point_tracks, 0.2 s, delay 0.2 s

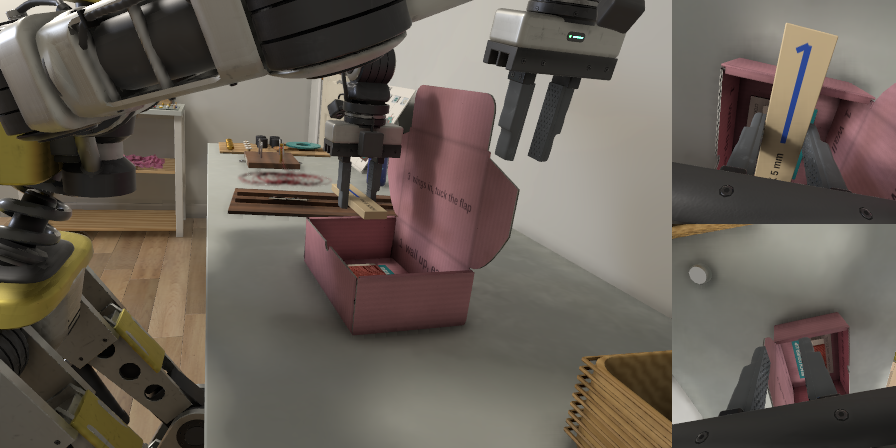R 187 -77 502, -13 90 42, -95 2 -32, 30. L 34 -38 802, -8 95 31, 95 -2 30, 35. Base. Camera 1098, 8 -95 -30
0: (561.1, 16.7, 0.451)
1: (543.3, 146.8, 0.510)
2: (501.9, 145.1, 0.494)
10: (363.5, 122.8, 0.765)
11: (372.3, 199.0, 0.810)
12: (339.7, 199.1, 0.794)
base: (0.000, 0.000, 0.000)

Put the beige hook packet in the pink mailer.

0: (561.2, 16.9, 0.451)
1: (543.3, 147.0, 0.510)
2: (501.9, 145.3, 0.494)
10: (383.7, 154.2, 0.702)
11: (391.4, 235.1, 0.746)
12: (358.6, 236.1, 0.730)
